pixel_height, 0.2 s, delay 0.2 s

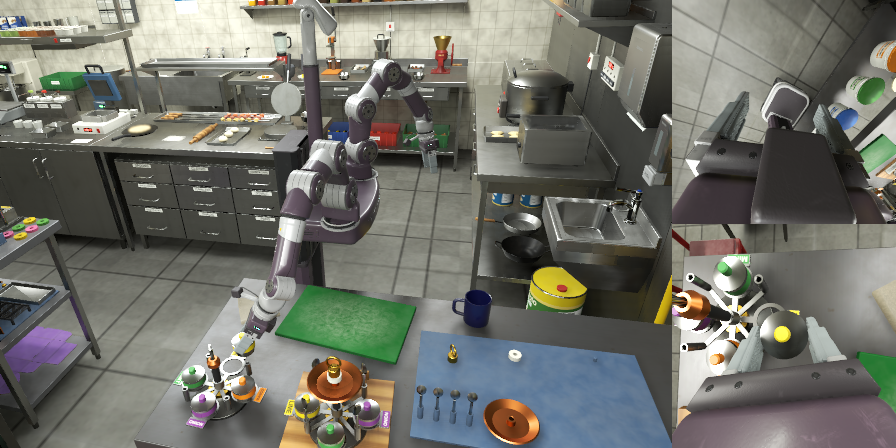R -306 927 993, -57 82 4, 6 0 100, 61. L 362 806 1864, 16 98 -15, 9 -16 -98, 94. Base. Camera 1041, -2 50 87, 100 5 0

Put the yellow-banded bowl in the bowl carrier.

R241345100499502501490 L430166234500500500500 B500500500
